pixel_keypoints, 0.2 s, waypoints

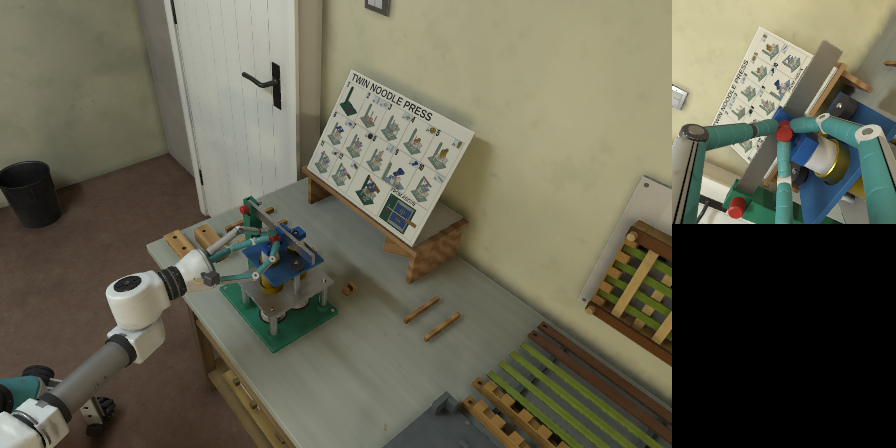R -134 31 1025, 78 -36 51, -6 77 63, 13, tips 0 -13 199, 12 6 198, -10 6 199. Base. Camera 929, 4 -77 -64

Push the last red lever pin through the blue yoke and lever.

R389553506439507503439528507t500518493i474487488m525487489 B500500500
